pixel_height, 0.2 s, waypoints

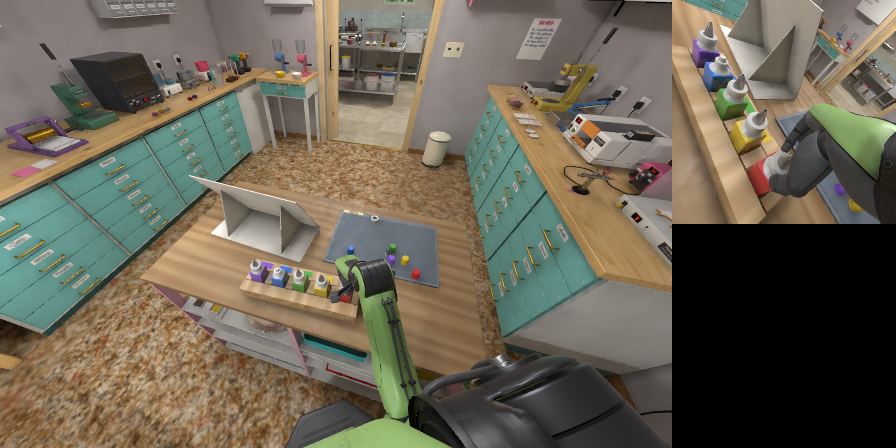R 25 594 331, 0 100 0, -33 0 95, 22, tips 15 21 124, 15 72 125, 6 45 71, -10 40 65. Base. Head -17 46. Camera 709, 0 72 70, 100 0 0

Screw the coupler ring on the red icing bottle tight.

R344283115500500500493t500504501i500493500m499499504r500499501 B500500500
